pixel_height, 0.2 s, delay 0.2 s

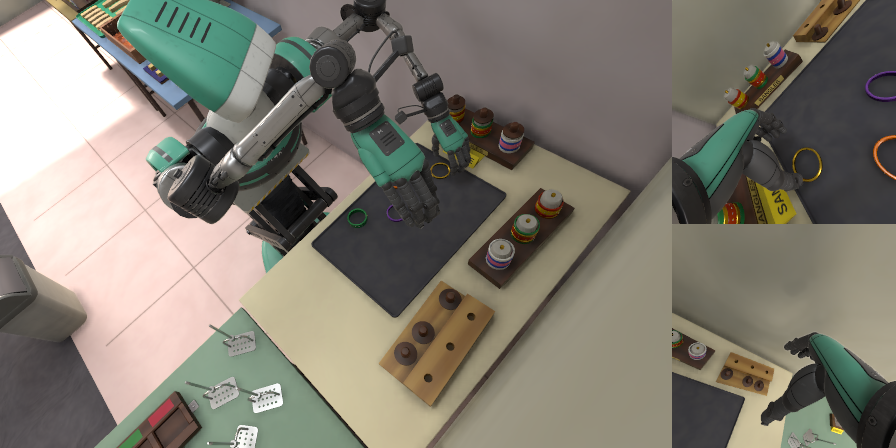R 10 513 355, 0 100 0, 62 0 -79, 96, tips 15 -12 123, 21 106 124, 4 106 125, -13 107 122, -28 104 102. L 141 921 717, 0 100 0, -50 0 87, 69, tips 15 -5 125, 21 -88 125, 4 -89 125, -12 -89 122, -28 -91 109. Base. Camera 985, -17 85 50, 98 20 0

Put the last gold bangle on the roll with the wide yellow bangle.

R405188472 L439163042500500501499t500500500i500501500m500500500r500500500l500501500 B500500500
